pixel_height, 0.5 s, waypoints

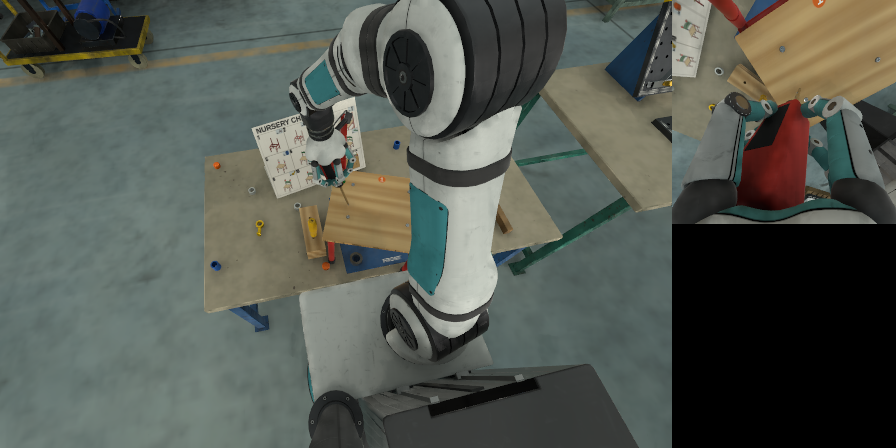R -9 632 490, 16 99 -3, -2 -3 -100, 37, tips 0 -27 146, 33 0 146, 4 26 142, -8 24 143, -20 -8 144. Base. Head -12 62. Camera 1033, 0 88 47, 100 0 0

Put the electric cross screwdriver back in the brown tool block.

R329163444500500500485t500525485i461505477m496475487r509473485l527508482 B500500500 E501500
